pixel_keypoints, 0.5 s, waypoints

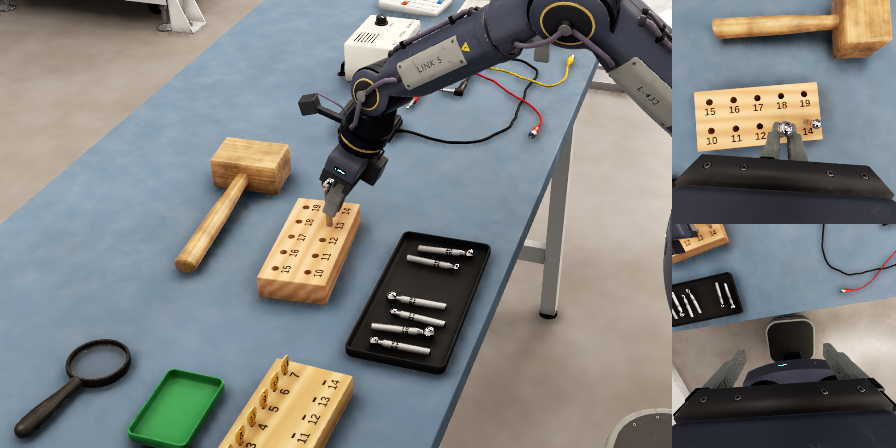R 309 -266 1398, 5 83 56, 44 -52 73, 110. L -3 -29 1460, -30 69 66, 41 -53 74, 9. Camera 872, -5 -83 -56

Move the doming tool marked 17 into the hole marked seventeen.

R722117500703246500728194500 L489366477469453476463463481
